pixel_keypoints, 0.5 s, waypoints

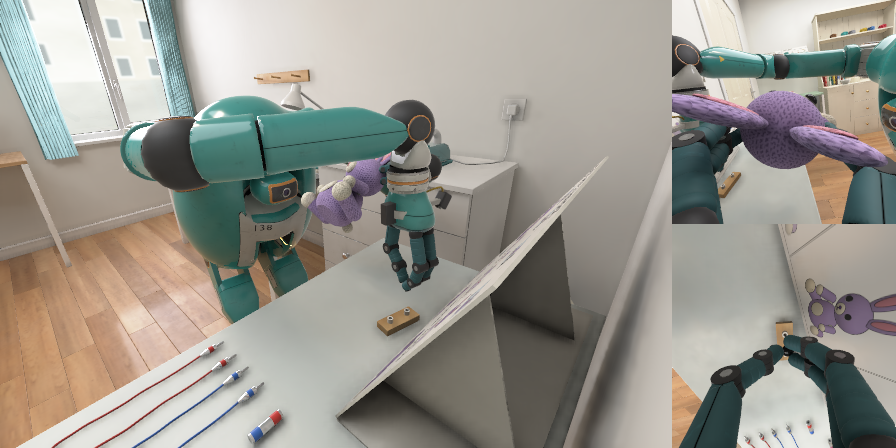R 116 85 526, 7 94 35, 51 26 -82, 2, tips 0 -9 146, 12 8 147, -12 12 147. L 66 -100 680, -73 20 -66, -67 -4 74, 81, tips 0 49 145, 12 -49 147, -12 -49 146. Base. Camera 380, -5 -91 -40

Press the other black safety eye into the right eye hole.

R562288426559412438563416441t500504498i500498499m500496498 L564420500515429492546426509t500473496i500523498m500522498
